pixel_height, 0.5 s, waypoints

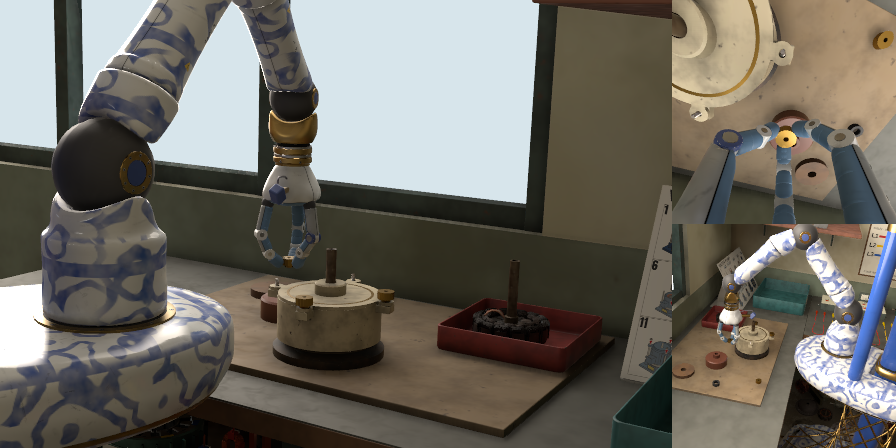R -62 347 1532, 0 100 0, -75 0 66, 18, tips 0 -15 146, 16 10 146, -16 9 146. Base. Camera 473, 1 19 98, 100 -3 0

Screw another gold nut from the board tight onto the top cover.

R345244155500382500485t500512493i483490490m516491491 B500500500
